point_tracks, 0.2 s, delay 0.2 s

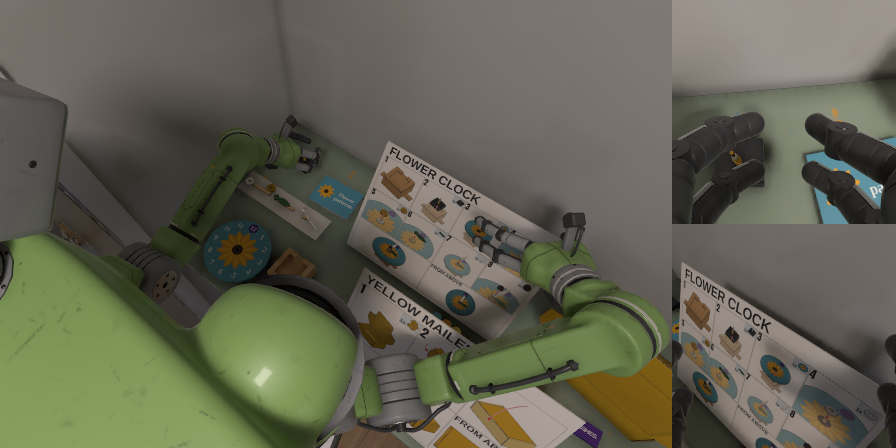R 313 10 705, -2 -45 89, 100 -4 0, 126, tips 18 -74 147, 18 74 147, -18 74 147, -18 -74 147. L -69 -188 1104, 54 -13 83, 70 62 -36, 25, tips 18 21 146, 18 -21 147, -18 -21 147, -18 21 147. Base. Camera 991, -2 -48 -88
0: (559.1, 268.5, 0.598)
1: (479.7, 231.1, 0.705)
2: (567.8, 227.5, 0.705)
3: (0.018, -0.074, 0.147)
4: (0.018, 0.074, 0.147)
5: (-0.018, 0.074, 0.147)
6: (-0.018, -0.074, 0.147)
10: (278.1, 149.9, 1.005)
11: (314.4, 155.4, 1.096)
12: (302.6, 145.6, 1.113)
13: (0.018, 0.021, 0.146)
14: (0.018, -0.021, 0.147)
15: (-0.018, -0.021, 0.147)
16: (-0.018, 0.021, 0.147)
base: (0.000, 0.000, 0.000)

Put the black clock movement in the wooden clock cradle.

0: (559.2, 268.2, 0.599)
1: (479.8, 230.8, 0.706)
2: (567.8, 227.2, 0.706)
10: (288.6, 122.8, 1.033)
11: (312.8, 144.0, 1.138)
12: (300.5, 135.5, 1.154)
